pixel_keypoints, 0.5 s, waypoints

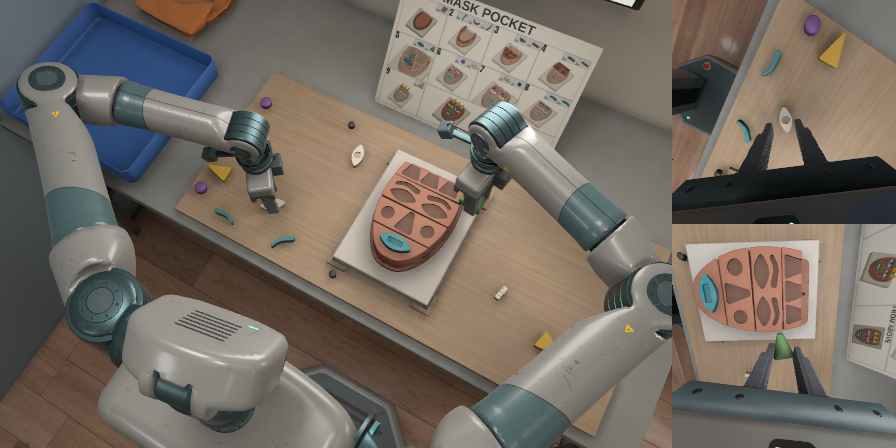R 275 -46 1222, 8 39 92, 65 -72 25, 34. L -138 -55 1349, 8 40 91, -12 -91 40, 40. Base. Camera 1264, -8 -39 -92

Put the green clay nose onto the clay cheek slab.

R606434500589476507614477492 L422421507431442506434478506
